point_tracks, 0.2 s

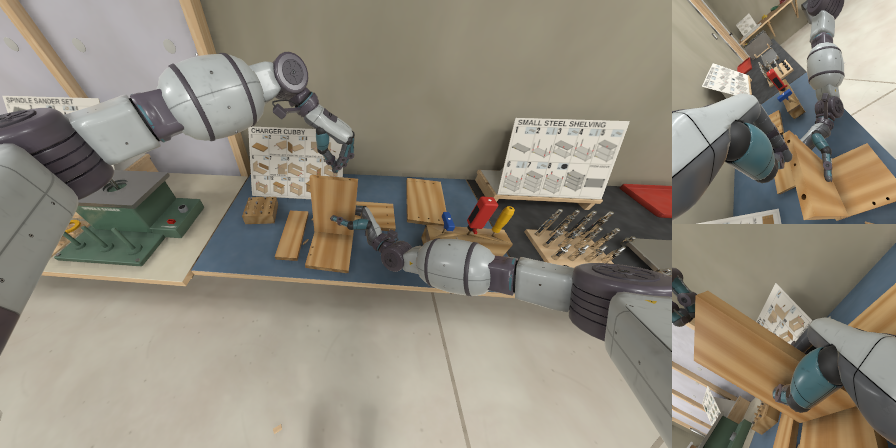R 4 -33 802, -98 -16 10, 19 -73 65, 12, tips 22 39 153, 29 72 154, 6 72 154. L -2 -169 666, 0 68 74, -100 -6 5, 0, tips 14 -59 147, 26 -59 152, 2 -65 155. Base. Head 5 46. Camera 1435, 0 -70 -72
0: (369.4, 219.1, 0.790)
1: (335.1, 216.9, 0.792)
2: (336.8, 210.6, 0.812)
3: (0.022, 0.039, 0.153)
4: (0.029, 0.072, 0.154)
5: (0.006, 0.072, 0.154)
10: (334.1, 126.0, 0.577)
11: (330.9, 166.0, 0.666)
12: (337.6, 166.3, 0.665)
13: (0.014, -0.059, 0.147)
14: (0.026, -0.059, 0.152)
15: (0.002, -0.065, 0.155)
base: (0.000, 0.000, 0.000)
head: (0.081, 0.799)

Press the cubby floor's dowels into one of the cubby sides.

0: (369.4, 219.5, 0.792)
1: (335.5, 216.2, 0.798)
2: (336.6, 212.2, 0.811)
3: (0.023, 0.063, 0.145)
4: (0.030, 0.060, 0.149)
5: (0.006, 0.065, 0.151)
10: (334.6, 129.1, 0.581)
11: (331.0, 169.2, 0.667)
12: (337.7, 169.4, 0.667)
13: (0.020, -0.065, 0.145)
14: (0.032, -0.054, 0.151)
15: (0.005, -0.060, 0.152)
